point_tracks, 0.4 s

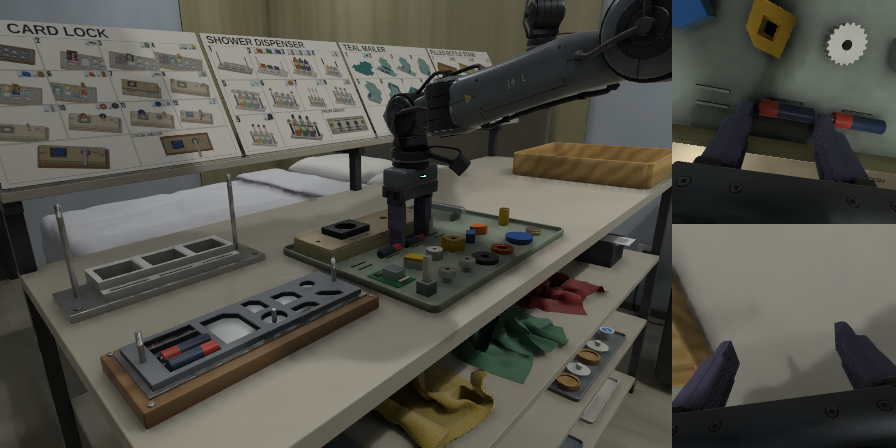R 495 -293 1074, 3 96 29, -73 22 -65, 94. L 132 18 781, 3 95 29, -73 23 -65, 59. Base. Camera 271, -3 -96 -29
0: (540.4, 52.3, 1.039)
1: (544.9, 103.3, 1.111)
2: (525.1, 105.4, 1.037)
10: (409.9, 166.6, 0.746)
11: (394.8, 238.4, 0.755)
12: (421.9, 227.8, 0.807)
base: (0.000, 0.000, 0.000)

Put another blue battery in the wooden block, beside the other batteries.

10: (409.8, 166.7, 0.745)
11: (398.1, 237.2, 0.761)
12: (418.7, 229.1, 0.800)
